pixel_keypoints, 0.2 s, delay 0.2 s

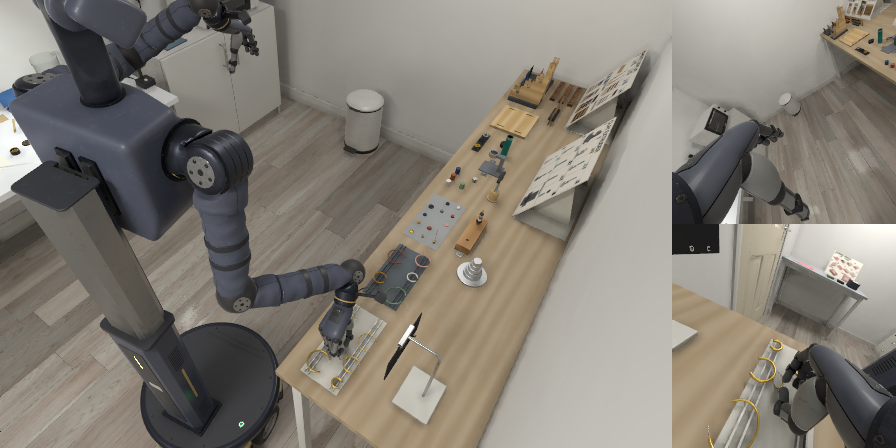R 21 346 1199, 15 80 58, -60 54 -59, 0, tips 17 36 106, 19 58 108, 6 44 74, -10 41 66, -21 39 59. L -265 -471 1251, -3 67 74, -43 67 -61, 96, tips 15 12 123, 21 -106 124, 4 -106 125, -13 -107 122, -28 -104 102. Base. Camera 1945, 3 -67 -74

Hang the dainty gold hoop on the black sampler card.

R501647505509687503507691507i500500500m500500500r500500500l500500500 L402191500 B500500500
